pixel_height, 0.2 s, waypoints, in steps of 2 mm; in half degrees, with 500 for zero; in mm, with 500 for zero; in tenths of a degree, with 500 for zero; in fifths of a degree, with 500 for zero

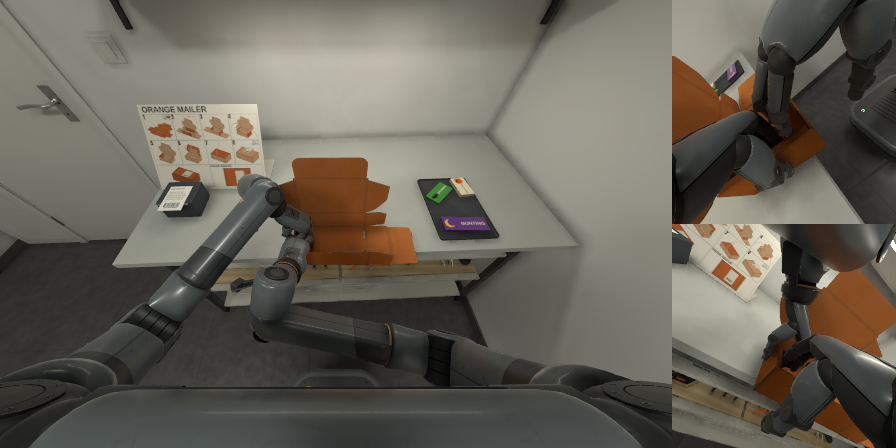R -110 553 305, 3 97 25, 13 -25 96, 78, tips 17 0 123, 28 94 125, 6 93 124, -17 94 121. L -123 589 391, -14 99 0, -99 -14 1, 4, tips 16 -37 122, 24 -57 124, 6 -58 123, -14 -58 120. Base. Head 0 52. Camera 1445, 0 79 62, 100 0 0

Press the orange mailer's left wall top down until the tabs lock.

R296260442499499500499t500500500i500499500m500500500r500501500 L296241425500500500496t504477490i499513495m500511494r500502499 B500500500 E500500
